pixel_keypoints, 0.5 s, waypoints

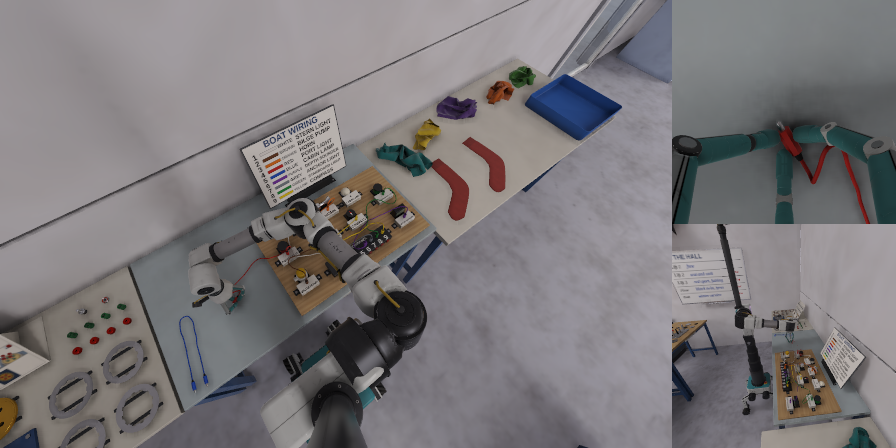R -397 304 1075, 0 47 88, -11 -88 46, 12, tips 0 -11 199, 13 8 201, -10 6 199. Base. Camera 1099, 0 -46 -89

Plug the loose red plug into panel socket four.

R374634461386646467387638462t500503499i489493496m504503499 B500500500
